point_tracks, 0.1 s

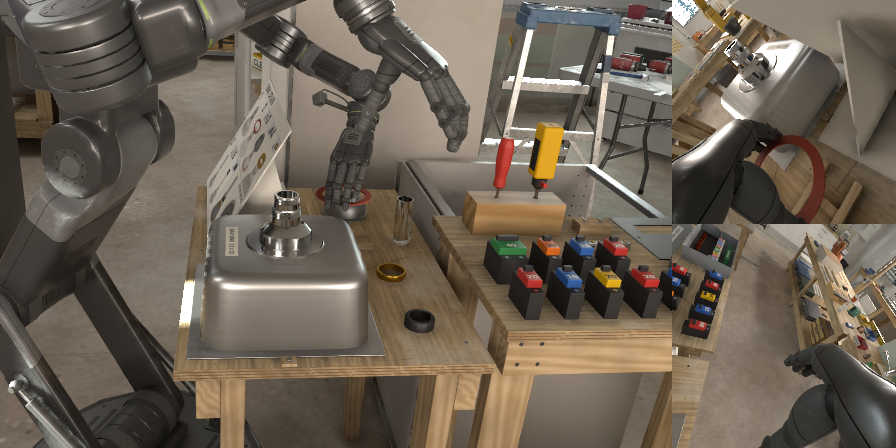R 90 -116 842, -8 91 41, 95 19 -25, 96, tips 15 -12 123, 21 106 124, 4 106 125, -13 107 122, -28 104 102. L 9 -60 1380, -7 92 39, 30 -35 89, 96, tips 15 14 122, 21 -108 123, 4 -108 124, -13 -105 121, -28 -102 104. Base. Camera 623, 7 -91 -41
0: (419.7, 30.3, 0.793)
1: (362.3, 122.4, 0.856)
2: (453.8, 137.2, 0.827)
3: (0.015, -0.012, 0.123)
4: (0.021, 0.106, 0.124)
5: (0.004, 0.106, 0.125)
6: (-0.013, 0.107, 0.122)
7: (-0.028, 0.104, 0.102)
10: (344.3, 136.4, 1.334)
11: (347.8, 185.1, 1.431)
12: (331.0, 202.9, 1.328)
13: (0.015, 0.014, 0.122)
14: (0.021, -0.108, 0.123)
15: (0.004, -0.108, 0.124)
16: (-0.013, -0.105, 0.121)
17: (-0.028, -0.102, 0.104)
base: (0.000, 0.000, 0.000)

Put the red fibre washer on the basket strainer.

0: (419.8, 30.5, 0.793)
1: (362.4, 122.6, 0.856)
2: (453.9, 137.4, 0.827)
10: (341.4, 114.4, 1.287)
11: (350.3, 167.5, 1.380)
12: (320.8, 181.4, 1.289)
13: (0.015, 0.009, 0.124)
14: (0.021, -0.106, 0.124)
15: (0.004, -0.107, 0.124)
16: (-0.013, -0.102, 0.122)
